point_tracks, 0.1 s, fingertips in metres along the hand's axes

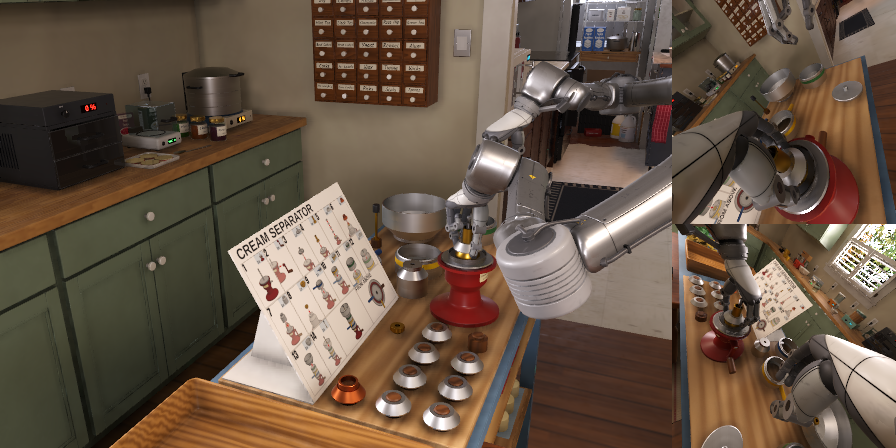R 396 -125 1464, 2 94 35, -97 11 -23, 30, tips 15 28 134, 26 74 135, 7 74 136, -11 43 71. L 277 45 1290, 1 94 35, 25 33 -91, 52, tips 13 -16 134, 26 -85 135, 7 -84 135, -11 -47 60. Base. Camera 679, -2 -93 -35
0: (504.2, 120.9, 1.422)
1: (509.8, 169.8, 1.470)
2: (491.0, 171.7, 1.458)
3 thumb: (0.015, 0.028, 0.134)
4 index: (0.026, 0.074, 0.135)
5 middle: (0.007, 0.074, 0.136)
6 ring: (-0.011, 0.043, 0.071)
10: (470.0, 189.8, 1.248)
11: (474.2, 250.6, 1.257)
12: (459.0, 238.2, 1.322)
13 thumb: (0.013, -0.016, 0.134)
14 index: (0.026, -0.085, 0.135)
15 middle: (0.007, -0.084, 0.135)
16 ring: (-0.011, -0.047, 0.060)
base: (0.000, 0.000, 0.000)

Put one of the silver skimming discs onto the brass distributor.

0: (504.2, 120.9, 1.422)
1: (509.8, 169.8, 1.470)
2: (490.9, 171.7, 1.458)
5 middle: (0.007, 0.074, 0.135)
6 ring: (-0.011, 0.044, 0.071)
10: (469.9, 189.6, 1.248)
11: (472.5, 249.1, 1.264)
12: (460.3, 239.2, 1.316)
13 thumb: (0.013, -0.028, 0.133)
14 index: (0.026, -0.079, 0.135)
15 middle: (0.007, -0.078, 0.134)
16 ring: (-0.011, -0.046, 0.060)
